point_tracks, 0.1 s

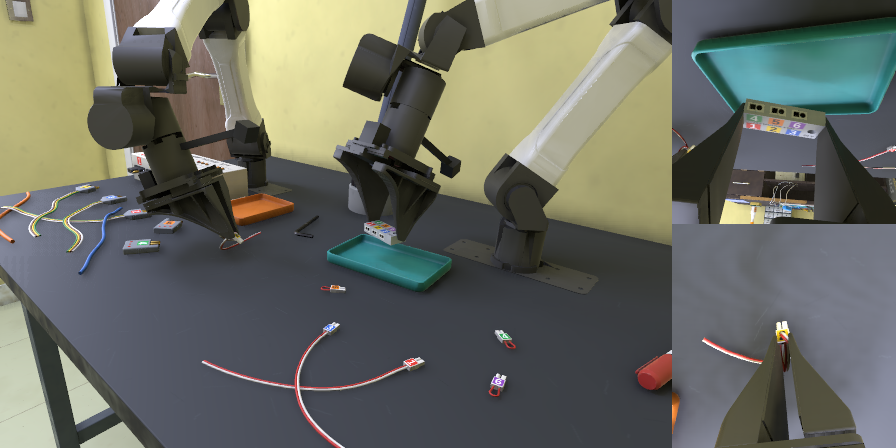R -147 8 614, 33 92 20, -23 29 -93, 9. L 73 2 605, -38 92 8, 53 29 -80, 59. Camera 261, 2 -94 -34
0: (194.8, 145.7, 0.590)
1: (233.9, 225.4, 0.628)
2: (224.5, 231.6, 0.601)
10: (423.1, 142.5, 0.595)
11: (407.2, 233.6, 0.574)
12: (370.8, 216.6, 0.637)

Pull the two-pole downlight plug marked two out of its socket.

0: (200.0, 156.3, 0.593)
1: (236.0, 236.3, 0.628)
2: (229.7, 240.9, 0.609)
10: (423.3, 156.5, 0.606)
11: (408.7, 245.8, 0.586)
12: (373.9, 230.6, 0.638)
